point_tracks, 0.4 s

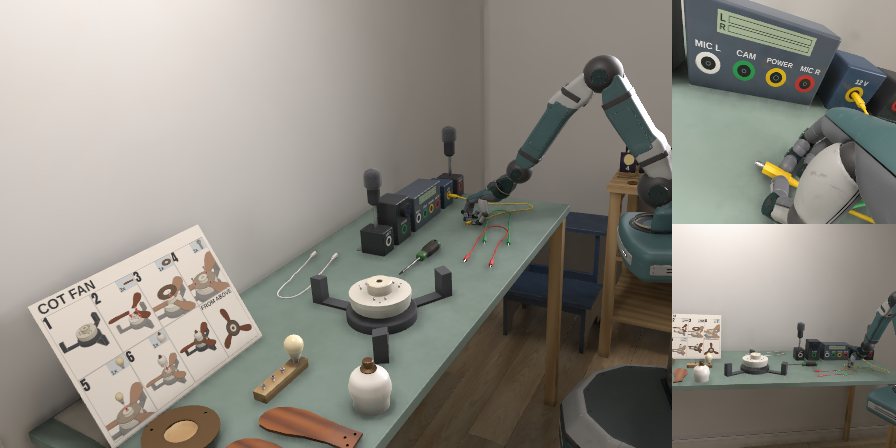R 430 5 1923, -25 95 17, -49 -28 83, 0, tips 19 35 105, 19 55 107, 7 44 72. Base. Camera 746, -10 -93 -37
0: (480.4, 188.4, 1.902)
1: (471.6, 225.4, 1.915)
2: (467.4, 223.6, 1.931)
3: (0.019, 0.035, 0.105)
4: (0.019, 0.055, 0.107)
5: (0.007, 0.044, 0.072)
base: (0.000, 0.000, 0.000)

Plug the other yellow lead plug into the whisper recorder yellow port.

0: (480.5, 182.0, 1.894)
1: (471.5, 219.2, 1.907)
2: (467.3, 217.5, 1.923)
3: (0.018, 0.042, 0.103)
4: (0.020, 0.048, 0.104)
5: (0.007, 0.044, 0.067)
